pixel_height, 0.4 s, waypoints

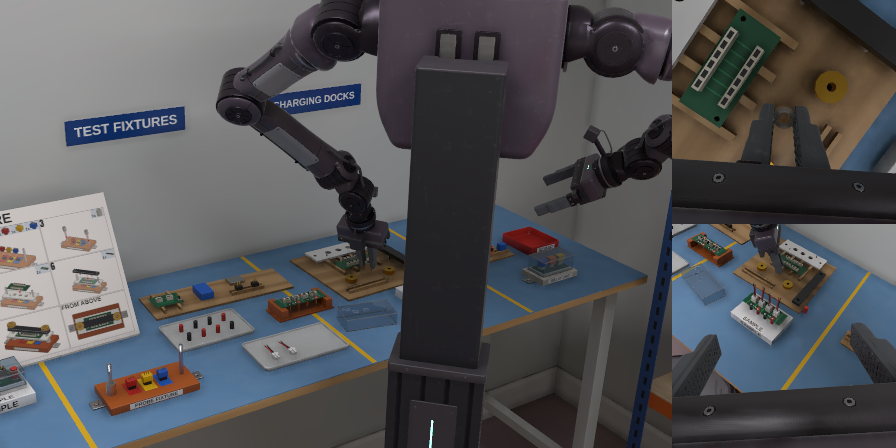R 450 643 1752, -76 52 39, 32 -22 92, 110. L 95 880 1917, 16 93 34, 90 0 -43, 16. Base. Camera 922, 1 38 93, 100 -2 0

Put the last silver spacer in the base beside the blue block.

R545193280 L361236112500468500493 B500500500
